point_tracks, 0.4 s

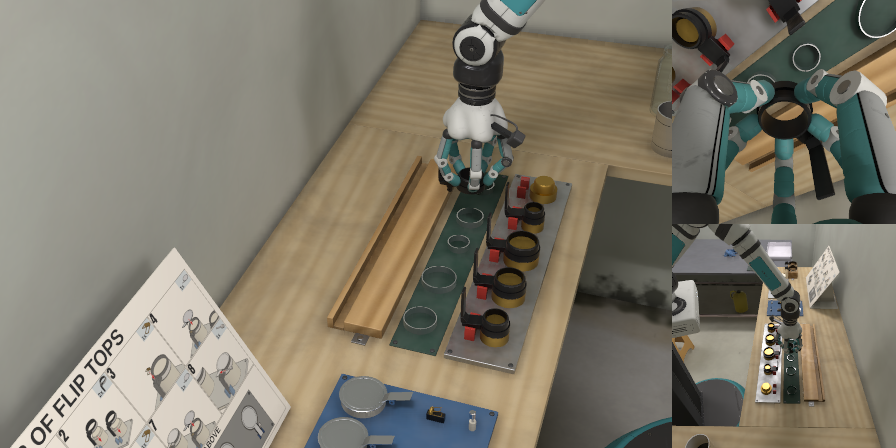R 232 -84 1598, 4 80 59, -94 -18 30, 40, tips 0 -27 147, 26 -8 146, 17 23 147, -17 23 146, -26 -8 147. Camera 1834, -4 -80 -60
0: (474.6, 112.1, 1.526)
1: (488.3, 176.6, 1.589)
2: (453.9, 170.8, 1.607)
3: (0.000, -0.027, 0.147)
4: (0.026, -0.008, 0.146)
5: (0.017, 0.023, 0.147)
6: (-0.017, 0.023, 0.146)
7: (-0.026, -0.008, 0.147)

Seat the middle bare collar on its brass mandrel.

0: (519.4, 92.8, 1.573)
1: (527.1, 155.4, 1.637)
2: (501.6, 151.4, 1.651)
3: (0.000, -0.017, 0.143)
4: (0.014, -0.004, 0.141)
5: (0.008, 0.011, 0.141)
6: (-0.009, 0.013, 0.141)
7: (-0.014, -0.004, 0.141)
